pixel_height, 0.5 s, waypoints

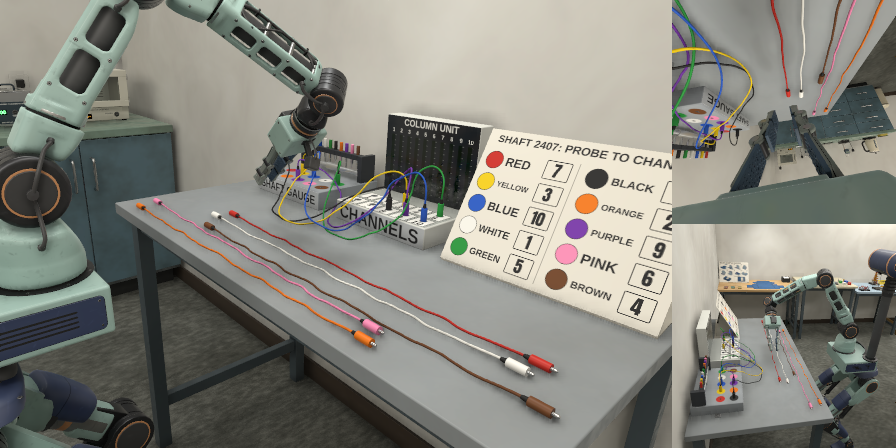R -145 268 1104, -48 69 55, -70 8 -71, 24. Base. Camera 402, 1 33 95, 100 -3 0

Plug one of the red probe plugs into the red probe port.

R243202047499509511500 B500500500
